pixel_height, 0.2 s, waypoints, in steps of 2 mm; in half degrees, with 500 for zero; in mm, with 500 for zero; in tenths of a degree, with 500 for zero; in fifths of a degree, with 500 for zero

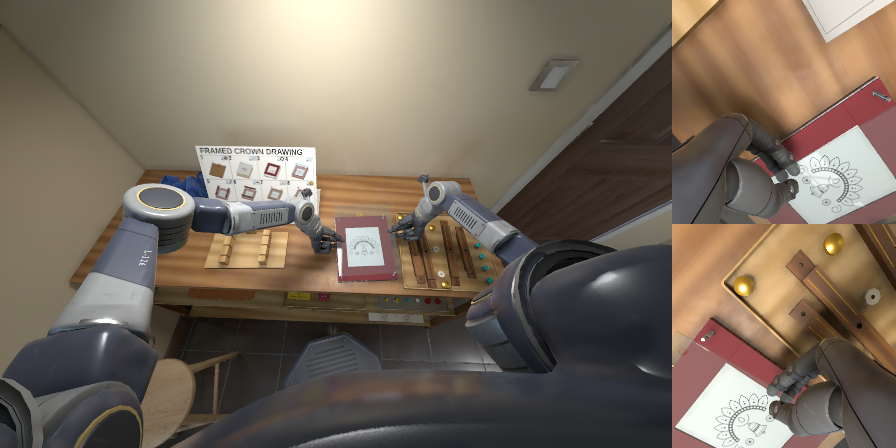R 203 692 409, -79 61 -6, 61 79 2, 1, tips 15 40 125, 26 56 127, 6 56 126, -10 43 56, -22 42 51. L 11 696 371, 84 53 3, 53 -84 5, 0, tips 14 -37 124, 24 -52 125, 7 -54 126, -10 -43 56, -22 -42 50. Base. Head -13 57. Camera 1577, 0 84 54, 100 0 0

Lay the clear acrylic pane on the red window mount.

R391232439501500498499t503514495i496487496m499491495r500500500l500500500 L338241439499501503499t502489496i498505498m499506497r500501500l500500500 B500500500 E500500
